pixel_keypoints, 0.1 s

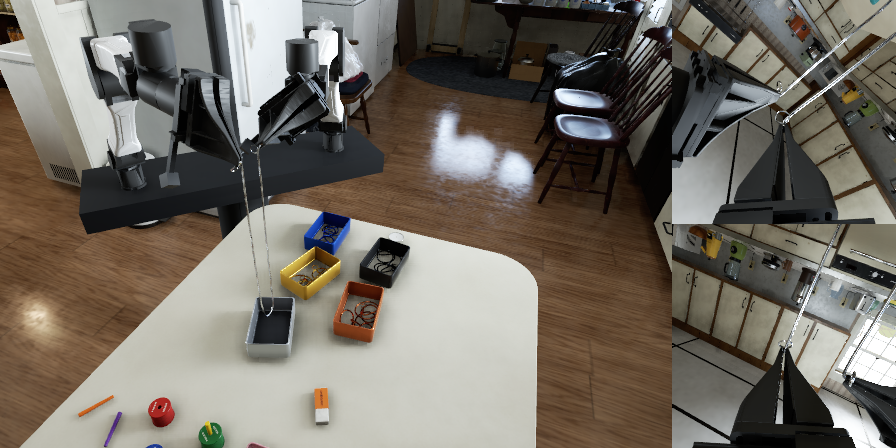R -142 -92 601, 79 43 -44, 57 -24 79, 2. L -111 -125 655, -9 52 -85, 59 72 38, 2. Camera 679, 2 -81 -59

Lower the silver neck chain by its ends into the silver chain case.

R345358500393402503403400497 L442340500431383499423370501
